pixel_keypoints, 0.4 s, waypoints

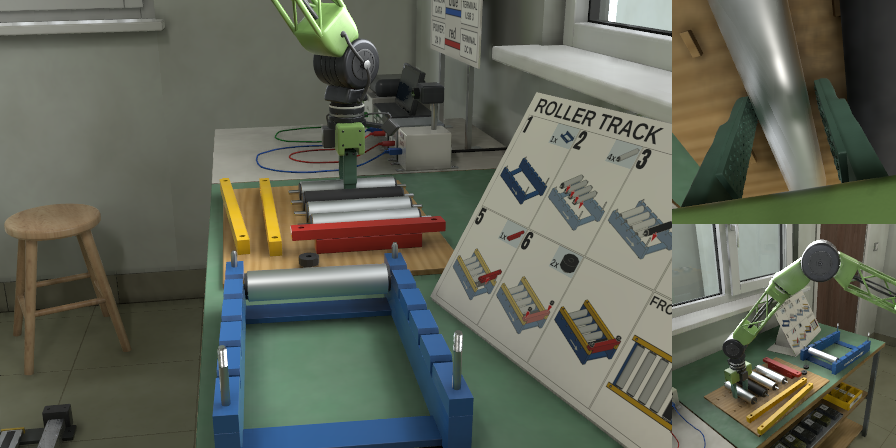R 22 -55 1440, 2 95 32, 13 32 -94, 48. Base. Camera 434, -2 -95 -32

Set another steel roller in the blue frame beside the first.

R510359500510451485511456515 B500500500
